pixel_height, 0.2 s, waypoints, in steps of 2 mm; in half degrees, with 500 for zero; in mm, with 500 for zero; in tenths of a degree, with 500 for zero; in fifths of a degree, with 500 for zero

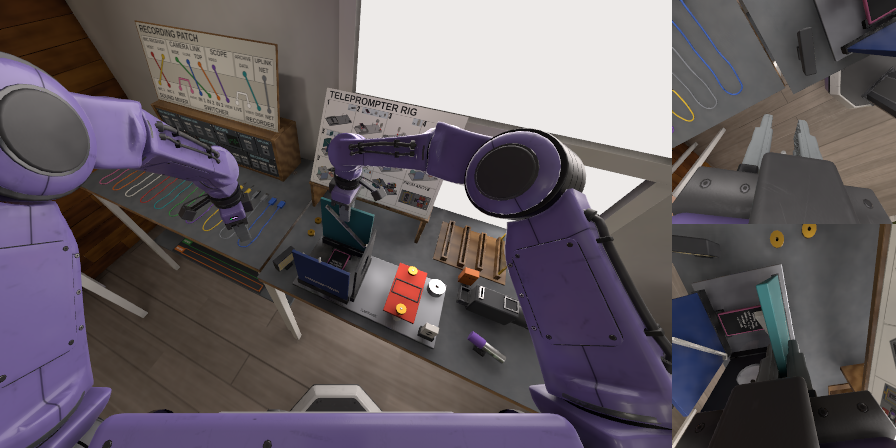R 30 533 458, 0 100 0, 43 0 90, 12. L -248 528 394, -1 100 -1, 43 0 -90, 29. Base. Head 0 52. Camera 1530, 0 78 62, 100 0 0

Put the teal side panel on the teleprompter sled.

R345214498500500500488 L242231501 B500500500
